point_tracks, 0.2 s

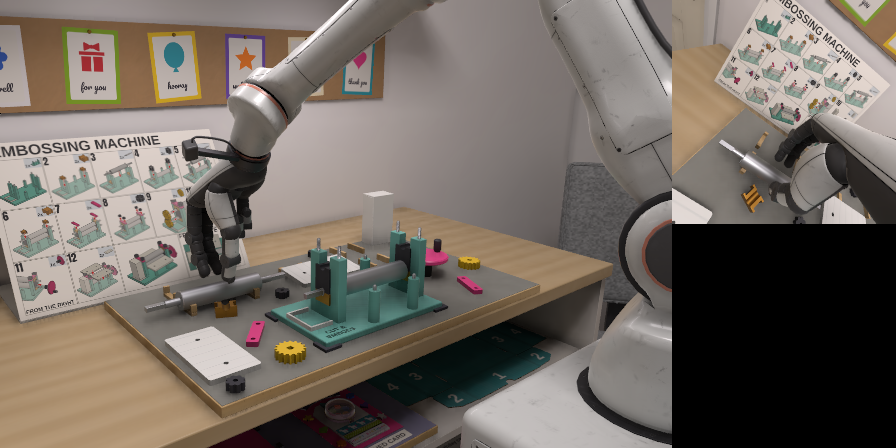R -192 70 990, 4 98 20, -63 -13 76, 35, tips 21 38 177, 34 94 179, 9 95 178, -14 57 94, -30 56 84. Base. Camera 415, 2 -96 -27
0: (212.2, 193.5, 0.966)
1: (226.3, 269.2, 0.969)
2: (209.9, 262.9, 1.011)
3: (0.021, 0.038, 0.177)
4: (0.034, 0.094, 0.179)
5: (0.009, 0.095, 0.178)
6: (-0.014, 0.057, 0.094)
7: (-0.030, 0.056, 0.084)
base: (0.000, 0.000, 0.000)

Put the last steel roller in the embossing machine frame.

0: (212.4, 193.9, 0.966)
1: (226.2, 269.6, 0.969)
2: (210.0, 263.3, 1.011)
